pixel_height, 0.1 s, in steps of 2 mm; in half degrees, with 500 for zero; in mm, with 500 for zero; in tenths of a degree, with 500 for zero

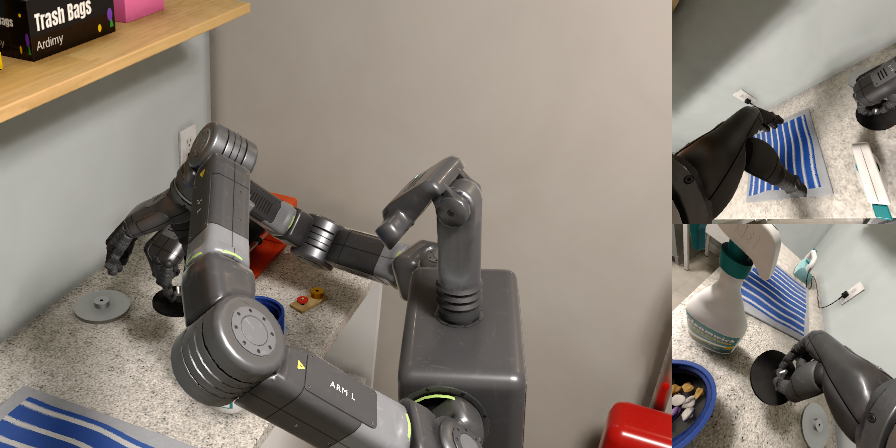R -240 807 1202, 0 100 0, -57 0 -82, 5, tips 15 32 124, 16 60 125, 7 45 63, -10 41 56, -22 42 51. L -226 632 1009, 0 100 0, 99 0 -15, 96, tips 15 12 123, 21 -106 124, 4 -106 125, -13 -107 122, -28 -104 102. Base. Camera 1831, 3 48 88, 100 -5 0

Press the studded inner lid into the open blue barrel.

R202278522500497499495t501516495i503486495m500500500r500501499l501499501 L158264600 B500500500
